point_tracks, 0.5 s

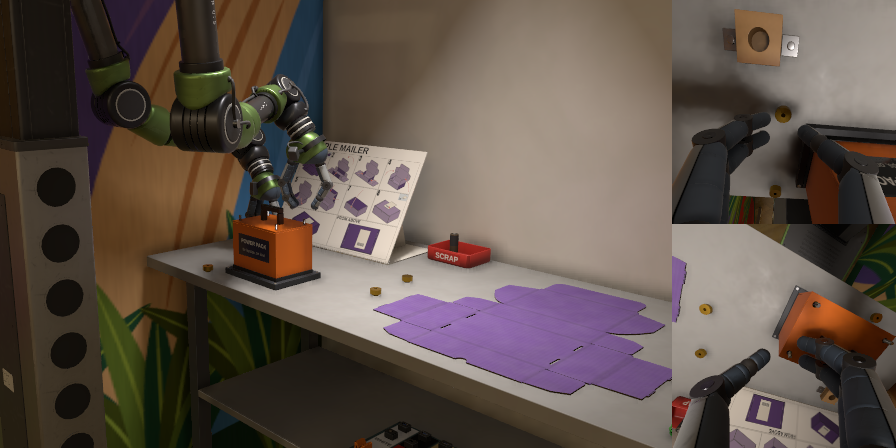R -69 -49 1572, -5 98 21, -97 -10 24, 30, tips 0 -24 145, 12 23 147, -12 23 147. L -176 23 1789, -1 98 21, 70 16 -70, 30, tips 0 24 145, 12 -23 147, -12 -23 147. Base. Camera 1285, 1 -98 -22
0: (306.0, 146.4, 1.546)
1: (314.4, 202.0, 1.566)
2: (292.8, 199.8, 1.577)
3: (0.000, -0.024, 0.145)
4: (0.012, 0.023, 0.147)
5: (-0.012, 0.023, 0.147)
10: (264.0, 184.6, 1.764)
11: (271.0, 233.7, 1.772)
12: (258.4, 230.4, 1.807)
13: (0.000, 0.024, 0.145)
14: (0.012, -0.023, 0.147)
15: (-0.012, -0.023, 0.147)
base: (0.000, 0.000, 0.000)

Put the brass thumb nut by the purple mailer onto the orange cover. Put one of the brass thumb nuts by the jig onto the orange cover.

0: (329.7, 173.1, 1.491)
1: (340.9, 229.4, 1.517)
2: (333.1, 221.6, 1.560)
4: (0.012, 0.023, 0.146)
10: (263.8, 192.6, 1.768)
11: (270.9, 241.4, 1.776)
12: (258.4, 238.0, 1.811)
14: (0.012, -0.023, 0.146)
